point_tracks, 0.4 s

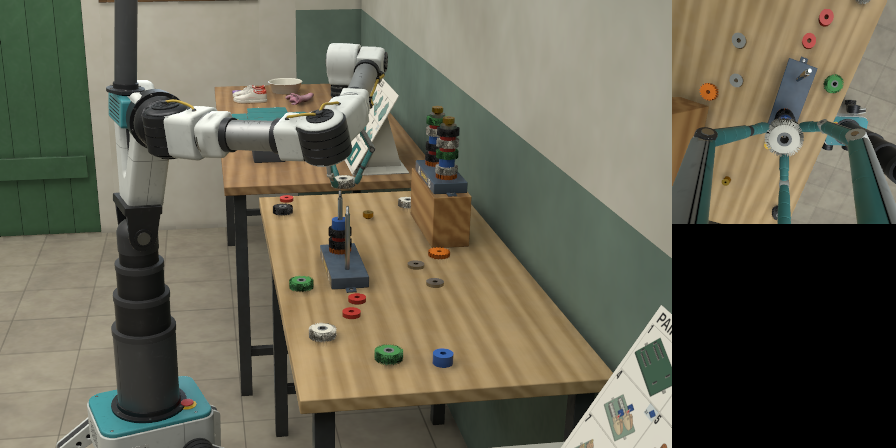R 18 -107 2322, 0 94 34, -100 -1 5, 50, tips 0 -31 198, 28 16 199, -27 16 199. Base. Camera 917, 0 -94 -34
0: (342.3, 130.7, 2.281)
1: (356.8, 179.0, 2.320)
2: (327.9, 178.6, 2.324)
3: (0.000, -0.031, 0.198)
4: (0.028, 0.016, 0.199)
5: (-0.027, 0.016, 0.199)
base: (0.000, 0.000, 0.000)

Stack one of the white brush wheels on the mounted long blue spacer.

0: (339.4, 129.5, 2.290)
1: (350.7, 177.5, 2.330)
2: (328.0, 177.1, 2.333)
3: (0.000, -0.014, 0.194)
4: (0.004, 0.002, 0.191)
5: (-0.003, 0.002, 0.191)
